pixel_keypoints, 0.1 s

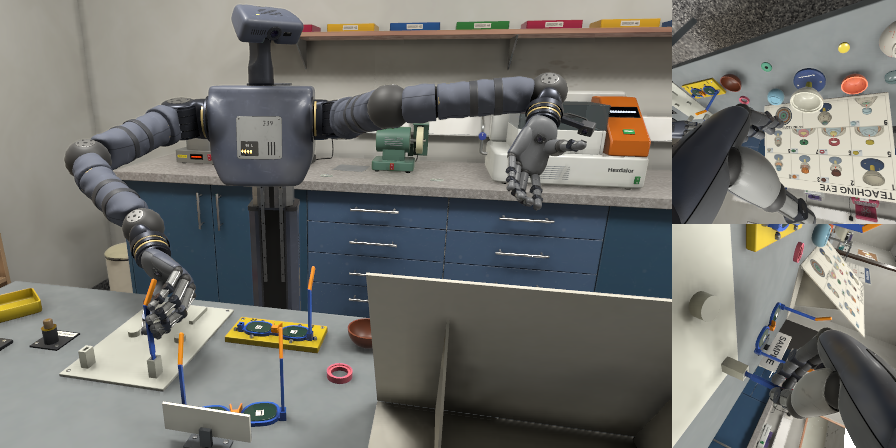R -286 163 746, -16 68 -71, 99 11 -11, 2, tips 15 38 125, 21 55 126, 4 55 125, -13 50 122, -28 51 109. L 368 -82 795, -4 44 -90, 47 -79 -40, 96, tips 15 12 123, 21 -106 124, 4 -106 125, -13 -107 122, -28 -104 102. Base. Camera 462, 0 -96 -29

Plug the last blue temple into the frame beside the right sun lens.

R351551501317633501327636502t501504499i500497499m500500500r500500499l500500500 L693393500 B500500500
